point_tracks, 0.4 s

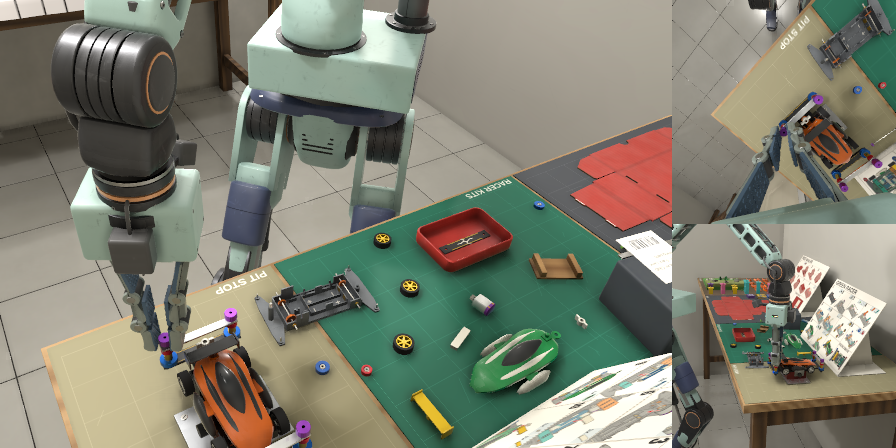R -177 108 604, -7 77 64, 100 2 8, 13. Base. Camera 576, 6 -77 -64
0: (146.5, 240.9, 0.528)
1: (146.2, 328.5, 0.603)
2: (178.5, 328.7, 0.605)
base: (0.000, 0.000, 0.000)

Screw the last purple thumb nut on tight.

0: (146.0, 237.6, 0.525)
1: (138.2, 326.0, 0.599)
2: (185.7, 326.1, 0.603)
